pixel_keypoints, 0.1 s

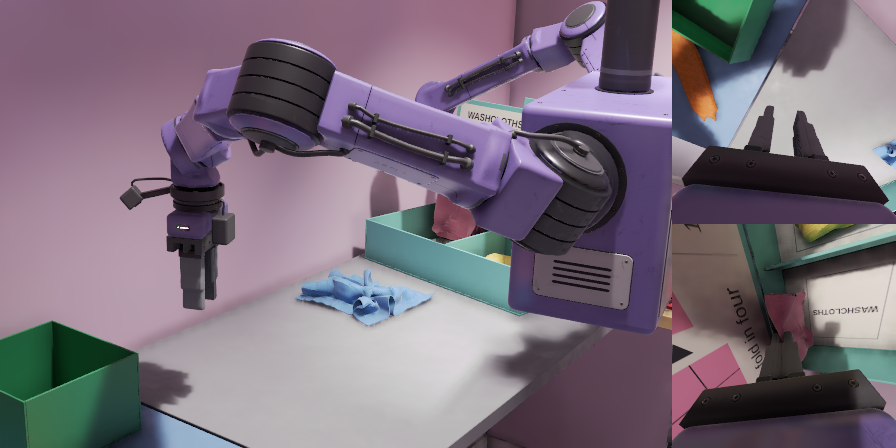R 251 -66 1955, 29 81 52, -70 54 -46, 4. L -182 95 1283, -2 96 29, 26 -27 93, 29. Base. Camera 625, 2 -96 -29

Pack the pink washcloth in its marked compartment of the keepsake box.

R603389497619459497614466499 L362475500 B500500500
